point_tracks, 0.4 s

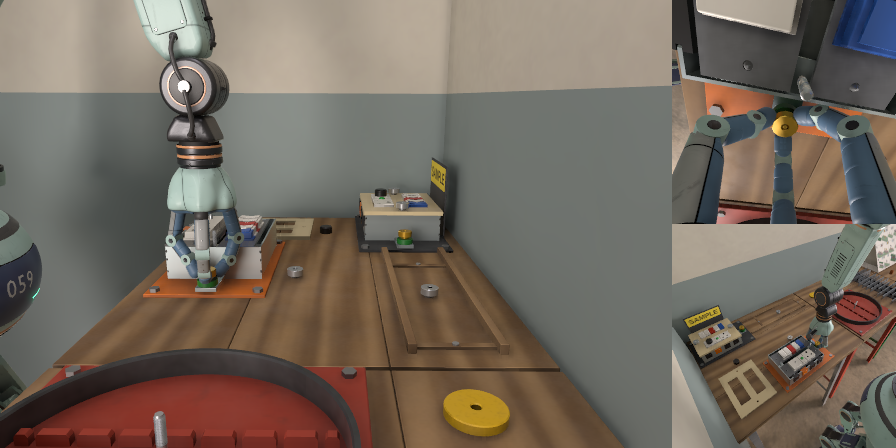R -184 66 720, -1 97 25, 95 9 -31, 19, tips 0 -17 145, 16 9 146, -14 7 145. Base. Camera 271, 0 -97 -24
0: (200.7, 185.9, 0.690)
1: (193.8, 267.7, 0.726)
2: (217.4, 270.9, 0.714)
3: (0.000, -0.017, 0.145)
4: (0.016, 0.009, 0.146)
5: (-0.014, 0.007, 0.145)
base: (0.000, 0.000, 0.000)

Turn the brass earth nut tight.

0: (200.3, 185.1, 0.691)
1: (198.3, 267.4, 0.725)
2: (212.2, 269.6, 0.717)
3: (0.000, 0.002, 0.135)
4: (-0.009, -0.007, 0.128)
5: (0.010, -0.005, 0.129)
